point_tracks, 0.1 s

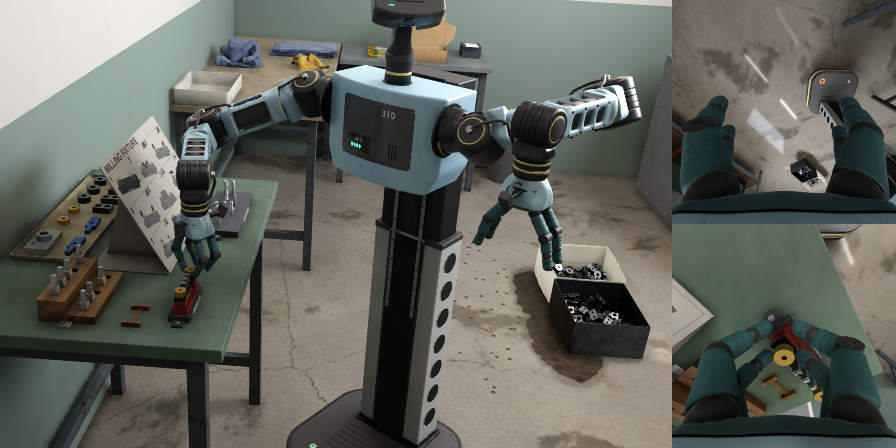R -316 95 1673, -5 91 42, 77 30 -56, 20, tips 19 -20 130, 19 17 130, -19 20 131, -19 -20 131. L 314 40 1279, -5 91 42, -76 -31 57, 112, tips 19 66 131, 19 -66 131, -19 -66 131, -19 66 131. Base. Camera 867, 5 -91 -41
0: (193.9, 216.8, 1.623)
1: (189.5, 262.1, 1.684)
2: (201.3, 268.0, 1.662)
3: (0.019, -0.020, 0.130)
4: (0.019, 0.017, 0.130)
5: (-0.019, 0.020, 0.131)
6: (-0.019, -0.020, 0.131)
10: (527.5, 181.6, 1.229)
11: (482.9, 234.2, 1.316)
12: (551.7, 258.9, 1.241)
13: (0.019, 0.066, 0.131)
14: (0.019, -0.066, 0.131)
15: (-0.019, -0.066, 0.131)
16: (-0.019, 0.066, 0.131)
base: (0.000, 0.000, 0.000)

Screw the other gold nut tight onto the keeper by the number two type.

0: (189.5, 215.9, 1.627)
1: (180.3, 263.2, 1.678)
2: (201.5, 264.8, 1.677)
3: (0.019, -0.022, 0.131)
4: (0.019, 0.023, 0.131)
5: (-0.019, 0.023, 0.132)
6: (-0.019, -0.023, 0.131)
10: (527.3, 181.4, 1.229)
11: (482.8, 234.0, 1.317)
12: (551.6, 258.6, 1.242)
